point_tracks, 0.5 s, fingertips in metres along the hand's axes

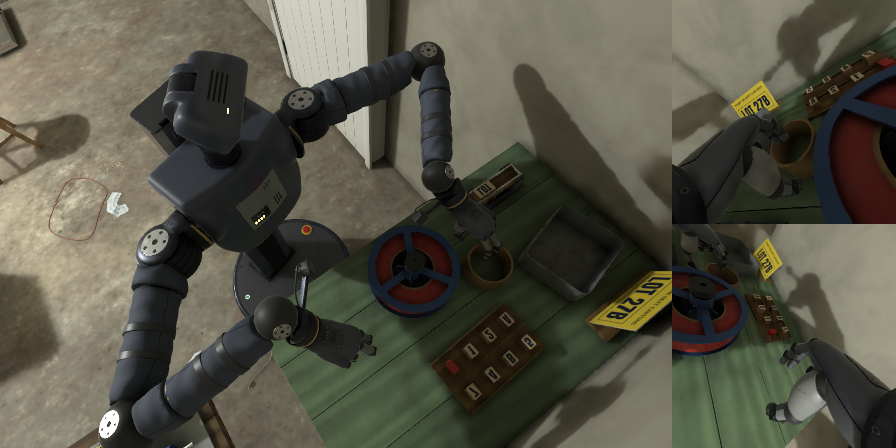R 22 244 821, 9 41 91, 96 20 -18, 62, tips 15 8 124, 24 85 125, 6 85 125, -10 40 66, -21 39 59. L 350 53 997, 27 54 80, -72 -44 54, 61, tips 15 -9 124, 23 -85 126, 7 -85 125, -10 -41 66, -21 -39 59. Base. Camera 1046, -9 -41 -91
0: (341.2, 330.9, 0.712)
1: (326.5, 335.3, 0.829)
2: (364.6, 345.4, 0.813)
3 thumb: (0.015, 0.008, 0.124)
4 index: (0.024, 0.085, 0.125)
5 middle: (0.006, 0.085, 0.125)
6 ring: (-0.010, 0.040, 0.066)
7 little: (-0.021, 0.039, 0.059)
10: (474.2, 218.1, 0.901)
11: (459.4, 236.6, 1.019)
12: (488.5, 251.7, 0.975)
13 thumb: (0.015, -0.009, 0.124)
14 index: (0.023, -0.085, 0.126)
15 middle: (0.007, -0.085, 0.125)
16 ring: (-0.010, -0.041, 0.066)
17 little: (-0.021, -0.039, 0.059)
base: (0.000, 0.000, 0.000)

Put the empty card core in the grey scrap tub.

0: (341.5, 331.1, 0.712)
1: (326.7, 335.4, 0.828)
2: (365.0, 345.6, 0.813)
3 thumb: (0.015, 0.007, 0.124)
5 middle: (0.006, 0.086, 0.125)
10: (470.3, 224.9, 0.934)
11: (462.5, 245.4, 1.041)
12: (477.6, 253.4, 1.018)
13 thumb: (0.015, -0.029, 0.125)
14 index: (0.023, -0.069, 0.126)
15 middle: (0.007, -0.068, 0.125)
